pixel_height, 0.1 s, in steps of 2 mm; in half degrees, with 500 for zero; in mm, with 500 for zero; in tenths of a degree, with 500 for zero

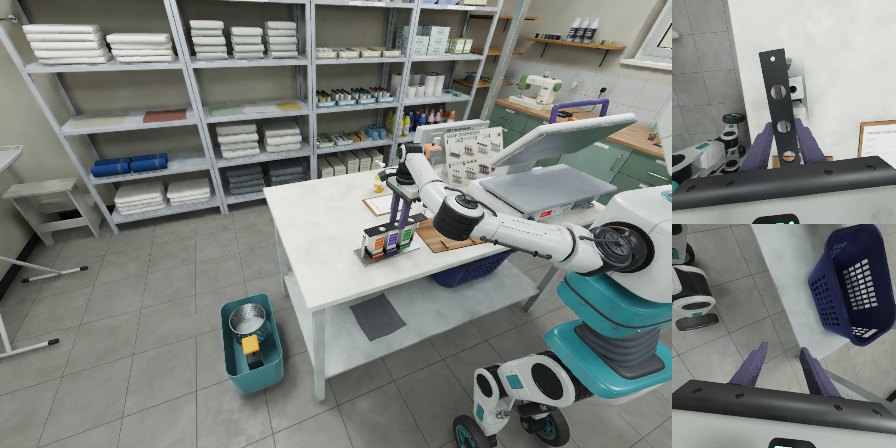R 1112 882 801, -16 93 33, 18 -31 94, 60. L 235 597 796, 0 100 0, -43 0 90, 40. Base. Camera 1610, 2 61 79, 100 -3 0

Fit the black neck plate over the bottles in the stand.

L394219506500501500490 B500500500
